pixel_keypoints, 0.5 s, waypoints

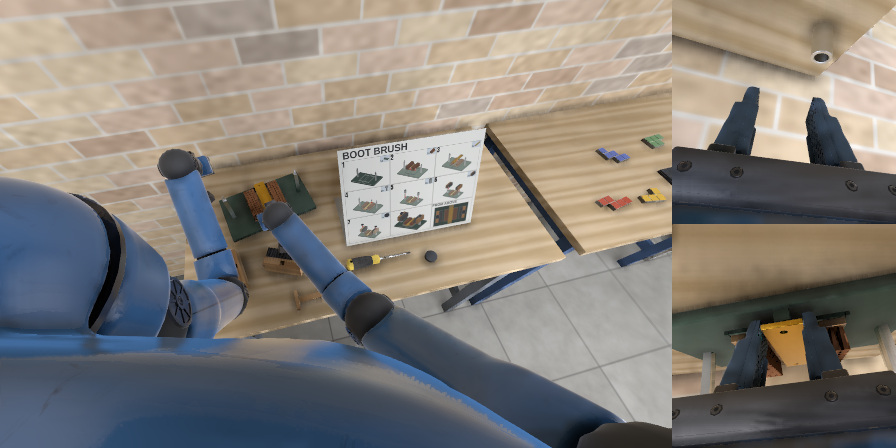R -200 -25 866, -27 -4 96, -89 39 -24, 35. L -415 -159 828, -25 -12 96, -92 34 -19, 46. Base. Head 17 59. Camera 769, 0 -51 -86

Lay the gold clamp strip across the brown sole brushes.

R440488501447481502427493499 B500500500
